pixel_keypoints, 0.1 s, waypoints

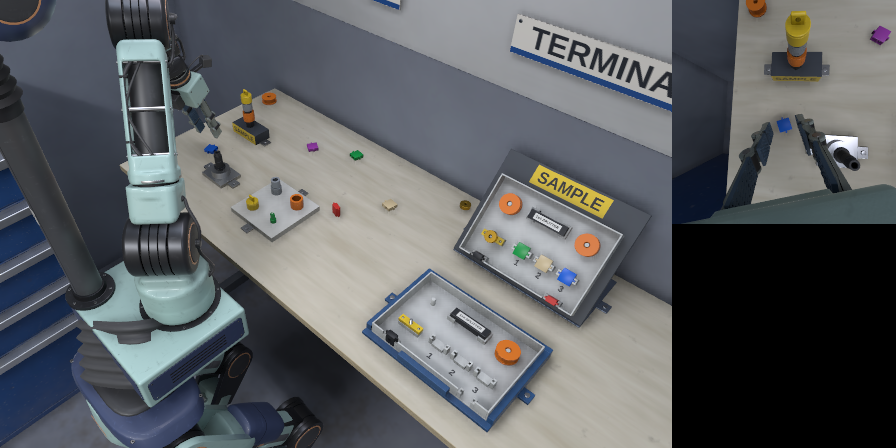R -336 -252 1460, 17 48 86, 88 32 -34, 42. Base. Camera 905, -1 -72 -69

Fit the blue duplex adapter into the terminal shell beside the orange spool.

R354320513362360512382368513 B500500500
